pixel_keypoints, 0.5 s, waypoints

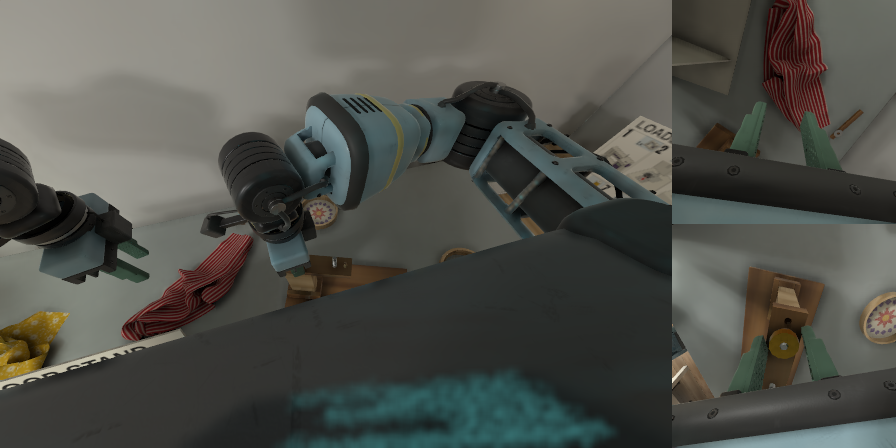R -75 64 408, 1 53 84, -35 -79 50, 38. L -341 69 387, 0 54 84, -43 -76 49, 38. Base. Head -16 57. Camera 579, 0 -54 -84

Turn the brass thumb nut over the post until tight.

R444499499473554529443548471 L233503500 B500500500
